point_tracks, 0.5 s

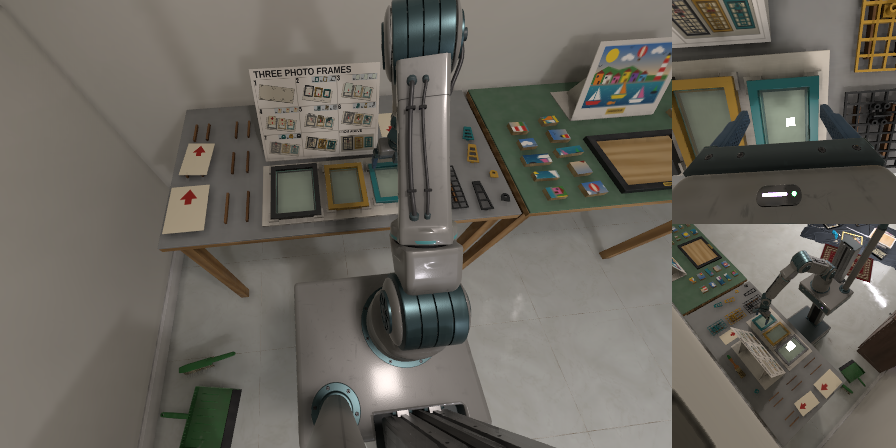R 183 -205 930, -1 29 96, 99 -12 4, 102. Base. Head -6 62. Camera 796, 0 -47 -88
0: (397.5, 141.6, 0.815)
1: (371.5, 164.0, 0.927)
2: (407.2, 160.1, 0.933)
base: (0.000, 0.000, 0.000)
head: (-0.103, 1.083)

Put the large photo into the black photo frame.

0: (398.5, 138.0, 0.803)
1: (372.1, 161.2, 0.915)
2: (408.3, 157.2, 0.921)
